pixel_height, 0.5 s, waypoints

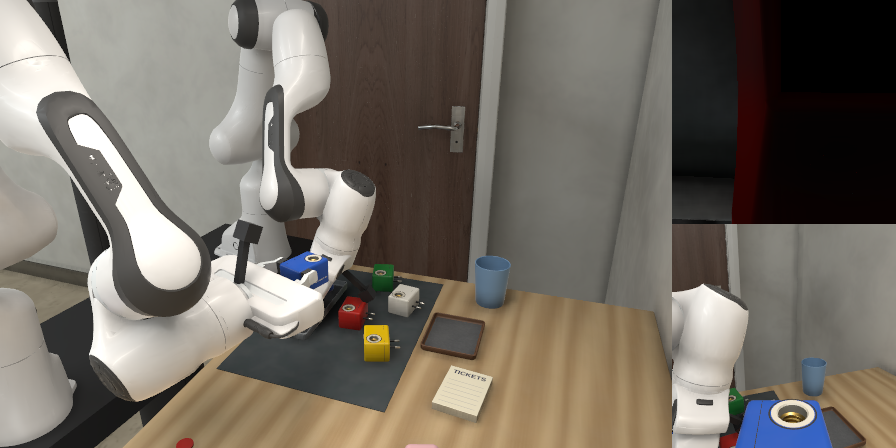R -73 350 681, 68 -8 73, 73 -1 -68, 45. L -60 556 946, -33 94 10, -29 0 -96, 25. Camera 577, -1 38 93, 100 3 0

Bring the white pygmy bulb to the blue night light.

R293270227500500500490 L315300020500500500488
